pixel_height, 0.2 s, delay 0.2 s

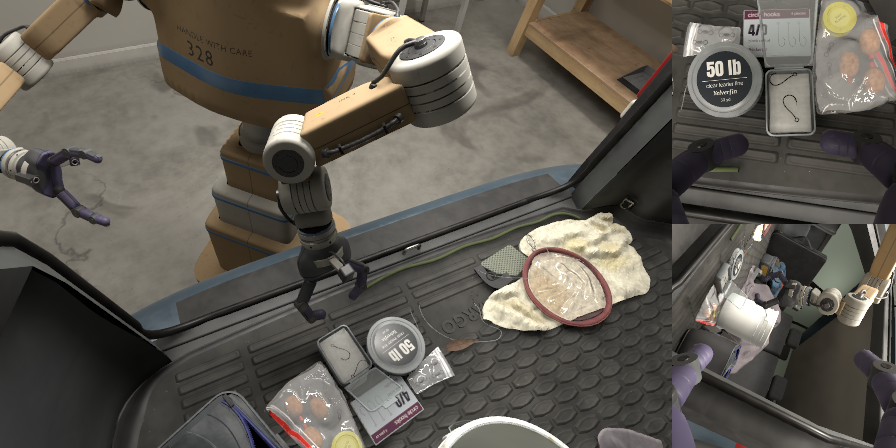R -392 583 465, 95 0 -32, 13 -91 39, 112, tips 0 -65 146, 0 64 147. L 47 661 285, 26 88 -39, -83 0 -55, 50, tips 0 34 131, 0 -33 132. Camera 800, 5 82 57, 100 -6 0

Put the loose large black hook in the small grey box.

R097189217500500500499t500500500i500500500 L337305142501500500499t500500500i500500500
